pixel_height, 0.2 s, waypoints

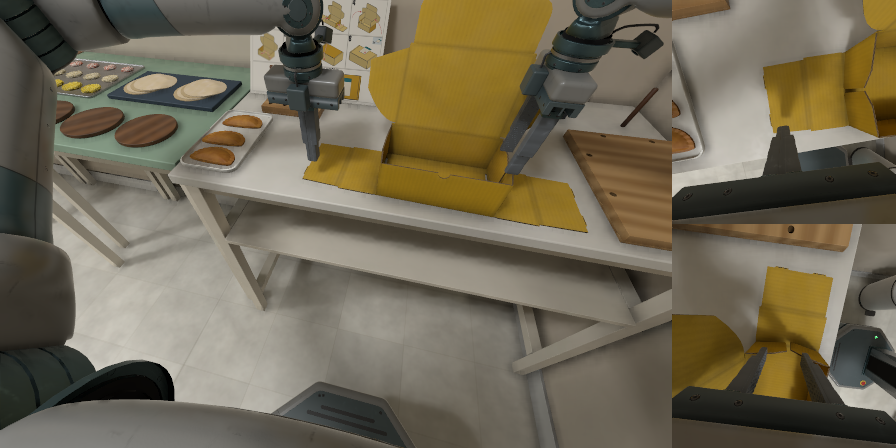R 347 319 439, 0 100 2, -25 2 -97, 62. L -49 344 483, 3 100 5, 96 -2 -26, 0. Base. Camera 409, 0 77 64, 100 0 0

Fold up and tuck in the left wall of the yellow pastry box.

R508160079498500501499 L300144057495500503500 B500500500
